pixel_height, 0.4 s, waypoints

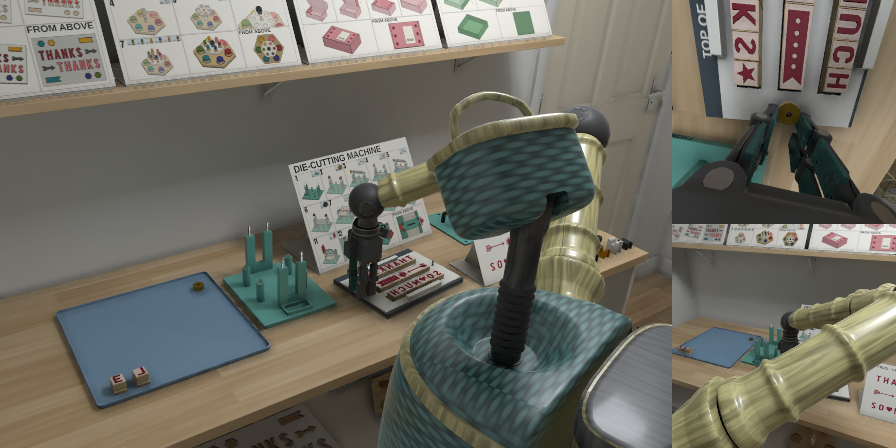R 90 865 1379, 0 100 0, 47 0 -88, 25. Camera 914, 1 45 89, 100 -3 0

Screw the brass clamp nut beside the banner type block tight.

R360283049501568499495
